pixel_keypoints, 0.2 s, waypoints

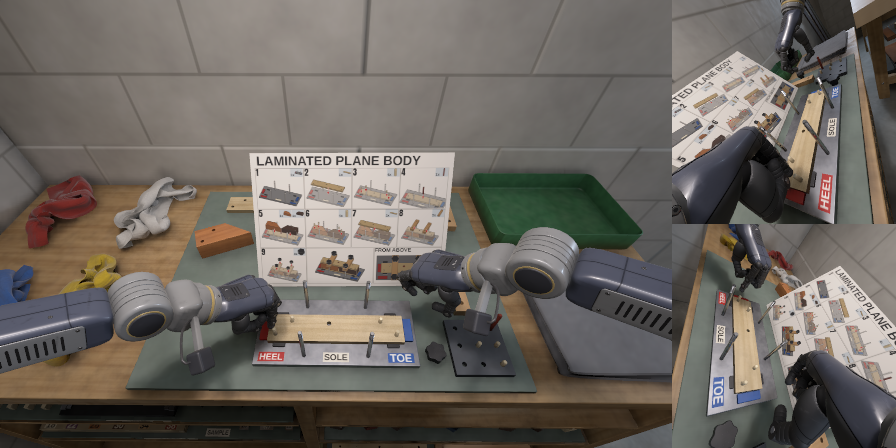R 163 144 590, 3 67 74, -77 -46 44, 17, tips 17 24 107, 17 69 108, 7 43 74, -10 40 66, -21 39 60. L -125 186 598, 16 64 75, -78 55 -30, 0, tips 21 -44 80, 17 -47 124, 6 -43 74, -10 -41 66, -22 -39 60. Base. Head 0 46. Camera 645, 0 -69 -72

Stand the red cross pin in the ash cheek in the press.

R630563513623626511600609510t500500500i500500500m500500500r500500500l500500500 L409600500428651500437641500t500499500i499499500m500500501r500500500l500500500 B500500500
